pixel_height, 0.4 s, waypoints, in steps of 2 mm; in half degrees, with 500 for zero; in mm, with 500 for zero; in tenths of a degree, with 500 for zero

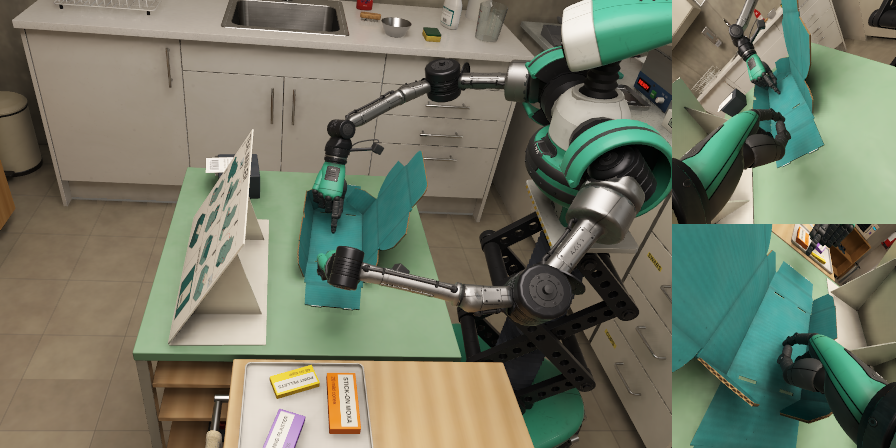R 72 864 1197, 4 99 10, -21 11 -97, 0, tips 33 78 95, 29 109 122, 5 40 64, -9 37 59, -22 37 55. L 83 809 848, -2 99 14, 4 14 -99, 0, tips 33 -78 95, 29 -110 121, 5 -40 64, -10 -38 58, -22 -38 55. Base. Camera 1683, 5 60 80, 100 -9 0

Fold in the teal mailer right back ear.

R333214407503500499501t500500501i500501500m500500500r500500500l500500500 L349306417504500500500t500499500i500501500m500500500r500500500l500500500 B500500500
